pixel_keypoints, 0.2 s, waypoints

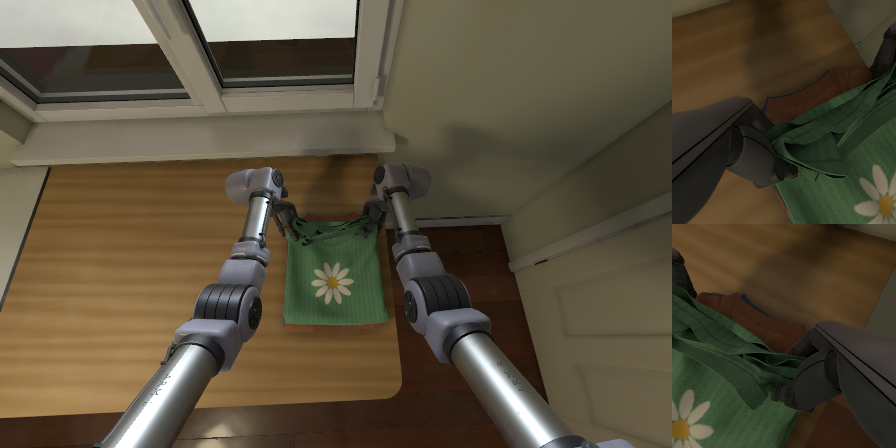R 83 22 867, -33 88 33, -22 -41 88, 4, tips 14 34 125, 21 53 126, 5 52 126, -11 47 121, -28 48 110. L -114 29 864, 38 86 34, -17 42 -89, 4, tips 14 -33 126, 21 -52 126, 5 -52 127, -11 -48 123, -28 -49 109. Base. Camera 894, 0 -36 -93

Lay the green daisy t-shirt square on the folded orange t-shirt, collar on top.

R542454500528511504526508495t503520492i499493496m500499497r500505500l498507500 L442459500459515505462512495t503478490i500506496m500501496r499493500l498493500 B500500500
